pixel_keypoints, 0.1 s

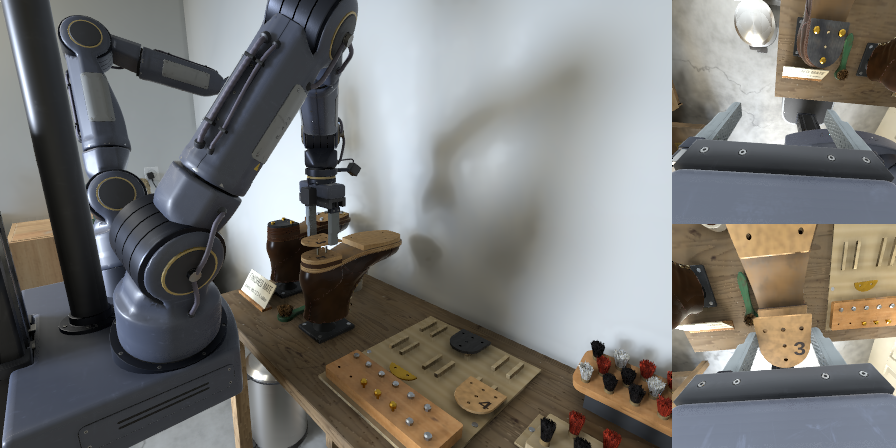R -31 26 799, 0 96 26, 62 20 -75, 69. L -270 -132 978, 0 96 26, 63 20 -75, 110. Base. Camera 473, 0 -96 -27

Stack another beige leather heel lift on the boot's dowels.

R485441501475513497496525506 L399361500 B500500500
